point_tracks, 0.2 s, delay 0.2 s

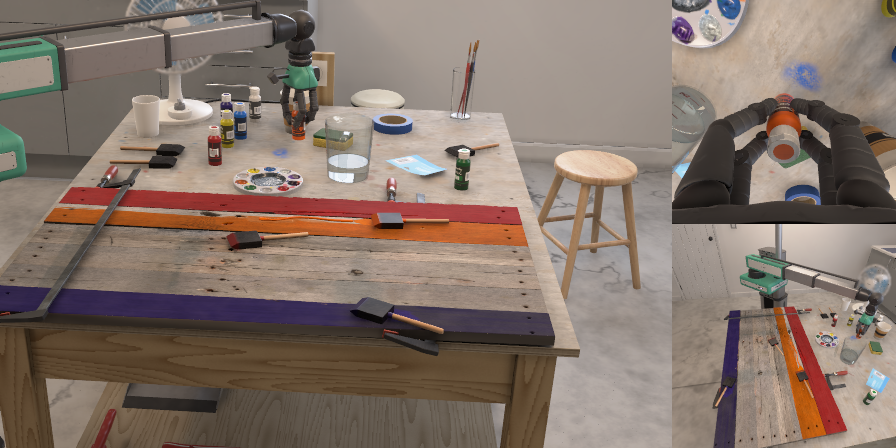R -94 -267 2395, -3 91 42, -56 -37 75, 13, tips 19 -14 146, 18 15 146, -18 5 143, -18 -5 143. Camera 874, 3 -91 -42
0: (299.0, 73.9, 2.344)
1: (301.8, 121.1, 2.383)
2: (295.1, 117.5, 2.407)
3: (0.019, -0.014, 0.146)
4: (0.018, 0.015, 0.146)
5: (-0.018, 0.005, 0.143)
6: (-0.018, -0.005, 0.143)

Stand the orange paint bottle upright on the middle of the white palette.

0: (290.6, 80.2, 2.293)
1: (292.3, 127.5, 2.337)
2: (288.4, 125.2, 2.352)
3: (0.018, 0.003, 0.137)
4: (0.018, -0.010, 0.134)
5: (-0.018, -0.004, 0.138)
6: (-0.017, 0.006, 0.137)
